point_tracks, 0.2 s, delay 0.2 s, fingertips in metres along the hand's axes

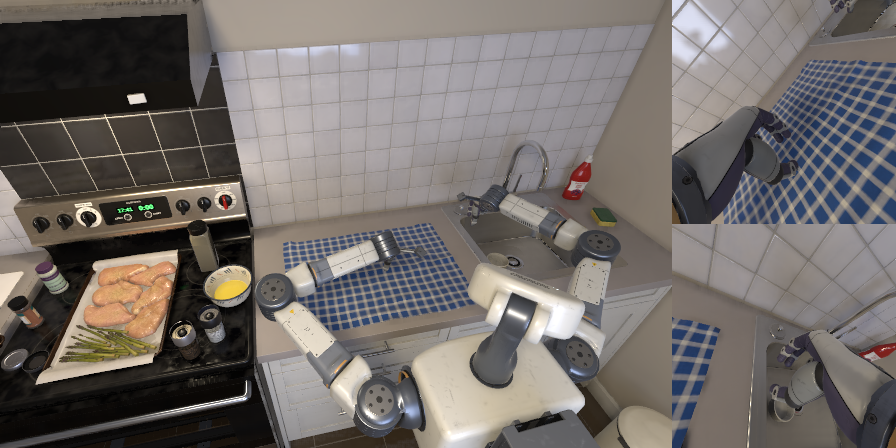R 536 -23 1387, 0 71 71, 20 -69 69, 36, tips 15 21 125, 24 72 126, 7 73 125, -10 40 66, -21 39 59. L 170 126 1179, 1 70 71, -18 70 -69, 36, tips 15 -21 124, 24 -72 125, 7 -72 125, -10 -40 66, -22 -39 59. Base. Camera 1878, -2 -78 -62
0: (479.9, 193.9, 1.302)
1: (471.6, 222.1, 1.368)
2: (470.6, 212.4, 1.407)
3 thumb: (0.015, 0.021, 0.125)
4 index: (0.024, 0.072, 0.126)
5 middle: (0.007, 0.073, 0.125)
6 ring: (-0.010, 0.040, 0.066)
7 little: (-0.021, 0.039, 0.059)
10: (389.3, 236.6, 1.093)
11: (385.1, 267.3, 1.159)
12: (386.5, 254.2, 1.198)
13 thumb: (0.015, -0.021, 0.124)
14 index: (0.024, -0.072, 0.125)
15 middle: (0.007, -0.072, 0.125)
16 ring: (-0.010, -0.040, 0.066)
17 little: (-0.022, -0.039, 0.059)
base: (0.000, 0.000, 0.000)

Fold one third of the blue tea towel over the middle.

0: (482.6, 194.3, 1.298)
1: (475.8, 223.2, 1.360)
2: (473.8, 213.5, 1.400)
3 thumb: (0.015, 0.022, 0.125)
4 index: (0.024, 0.073, 0.126)
6 ring: (-0.010, 0.040, 0.067)
10: (403.6, 240.2, 1.077)
11: (399.8, 272.0, 1.140)
12: (399.9, 258.9, 1.180)
14 index: (0.023, -0.072, 0.125)
15 middle: (0.007, -0.073, 0.125)
16 ring: (-0.010, -0.041, 0.066)
17 little: (-0.021, -0.040, 0.058)
